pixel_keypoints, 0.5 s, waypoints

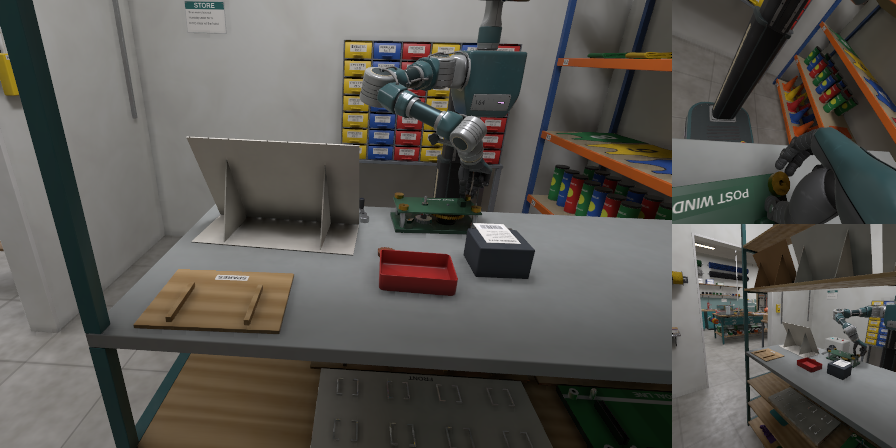R 389 -85 1183, -2 92 38, 61 -29 74, 32, tips 17 24 124, 24 71 125, 6 71 125, -10 41 62, -22 40 56. Base. Camera 455, 2 -92 -39

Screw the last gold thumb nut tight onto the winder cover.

R634397499636460494622452504t498498501m500500500r500500504l500500504 B500500500
